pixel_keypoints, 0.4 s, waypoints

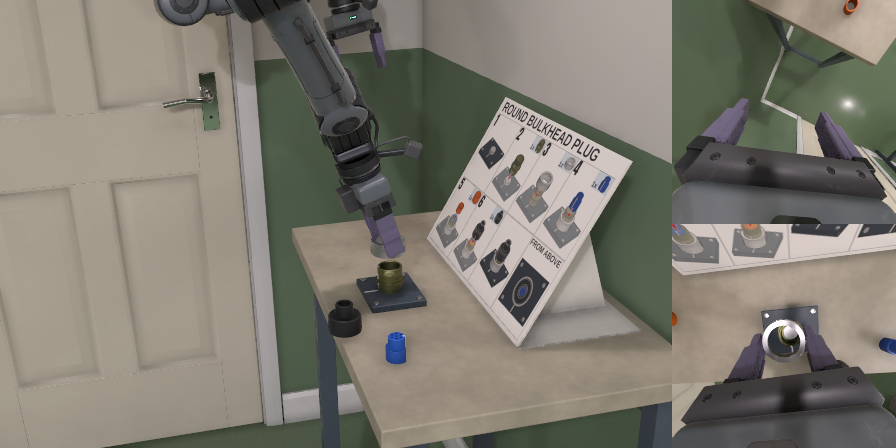R 82 27 1263, 34 84 43, 29 34 -90, 55. L 52 -336 1690, 25 93 28, -88 34 -34, 94. Base. Camera 584, -4 -93 -37

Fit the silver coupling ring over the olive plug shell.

R527440500546526494556548502 L510184500 B500500500
